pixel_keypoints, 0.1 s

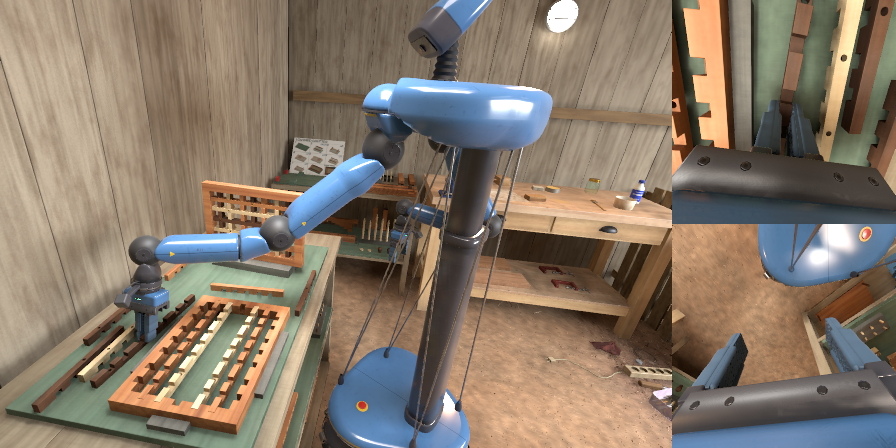R 274 138 1460, -6 92 38, -62 27 -74, 94. L -485 283 846, -11 98 19, -97 -15 21, 13. Base. Camera 1472, 6 -92 -38

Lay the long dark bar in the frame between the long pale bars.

R564508500 L311595498308660496315662500 B500500500
